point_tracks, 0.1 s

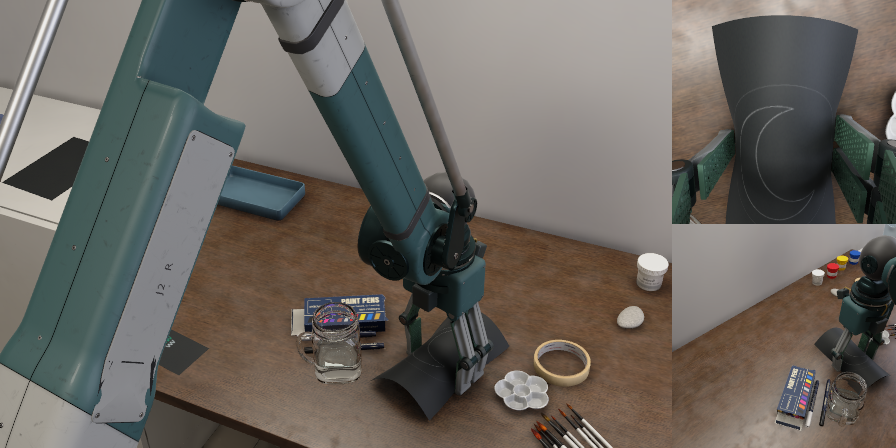R 168 215 1400, 5 81 58, 72 37 -58, 98. Camera 1023, -5 -81 -59
0: (441.6, 300.8, 1.330)
1: (411.4, 341.1, 1.435)
2: (470.4, 375.4, 1.366)

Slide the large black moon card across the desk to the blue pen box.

0: (442.1, 304.8, 1.335)
1: (402.9, 339.4, 1.451)
2: (480.6, 384.9, 1.360)
